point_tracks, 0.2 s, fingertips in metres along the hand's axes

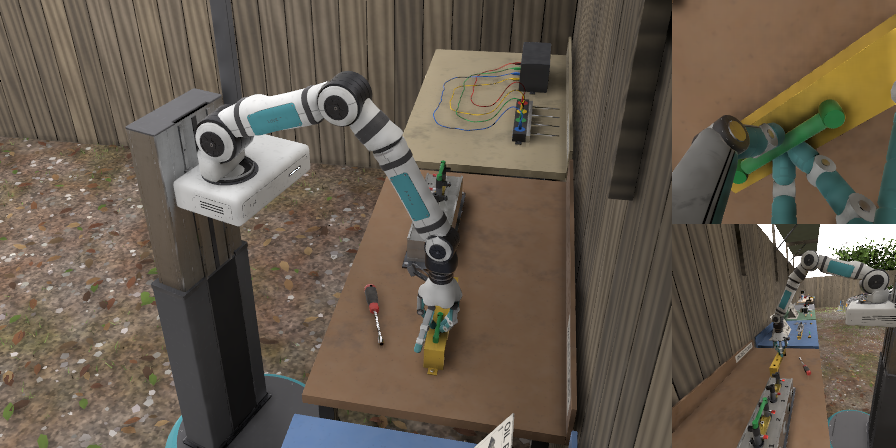R 260 254 1882, 5 83 55, 97 10 -24, 8, tips 0 -13 146, 110 -36 131, 6 9 147, -7 10 146, -110 -36 132. Base. Camera 1346, -5 -83 -55
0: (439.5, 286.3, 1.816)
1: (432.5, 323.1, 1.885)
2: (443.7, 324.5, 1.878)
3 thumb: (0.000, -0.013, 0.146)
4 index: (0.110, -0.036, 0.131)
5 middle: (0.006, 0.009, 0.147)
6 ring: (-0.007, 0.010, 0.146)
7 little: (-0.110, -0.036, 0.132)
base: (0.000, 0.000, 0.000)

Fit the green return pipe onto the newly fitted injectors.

0: (439.5, 286.3, 1.816)
1: (434.1, 323.2, 1.884)
2: (442.1, 324.3, 1.879)
3 thumb: (0.000, 0.003, 0.136)
4 index: (0.104, -0.034, 0.136)
5 middle: (-0.002, -0.003, 0.138)
6 ring: (0.001, -0.001, 0.138)
7 little: (-0.104, -0.034, 0.137)
